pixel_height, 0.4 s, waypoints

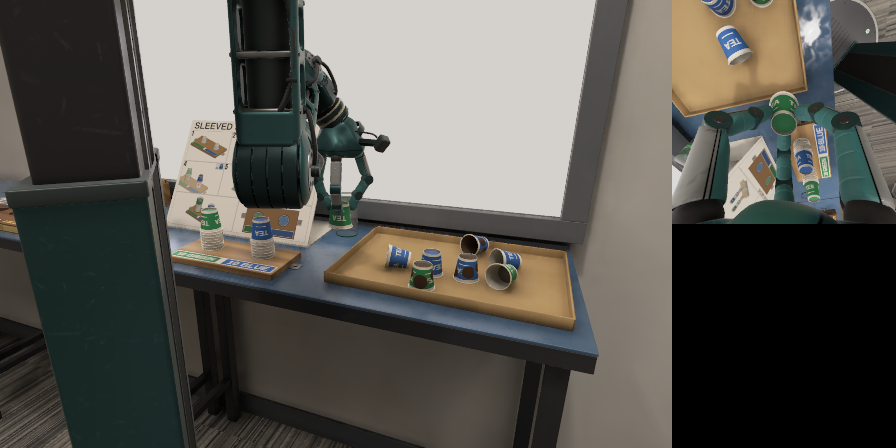R 6 215 773, 1 100 0, -93 1 -38, 30, tips 0 -24 151, 20 11 151, -20 12 152. Base. Camera 356, 0 31 95, 100 1 0

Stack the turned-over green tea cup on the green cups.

R279193151500447501486t500504498i494497498m506496498 B500500500
